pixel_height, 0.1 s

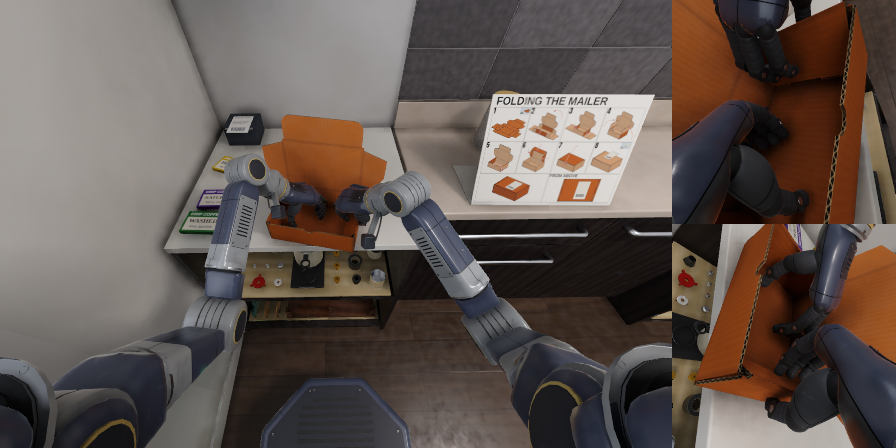R 45 509 435, 12 94 32, -88 -4 48, 27, tips 16 24 124, 21 62 124, 4 69 124, -13 74 121, -27 67 110. L -79 537 457, -1 100 4, -89 1 -45, 63, tips 15 -5 124, 21 -83 125, 4 -83 125, -12 -85 122, -28 -86 109. Base. Camera 554, 0 77 63, 100 0 0

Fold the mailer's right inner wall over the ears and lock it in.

R352217043512489495482t499517496i500492498m500496499r500498500l500497500 L307222001499500500485t500494501i500499501m500500500r500500500l500500500 B500500500
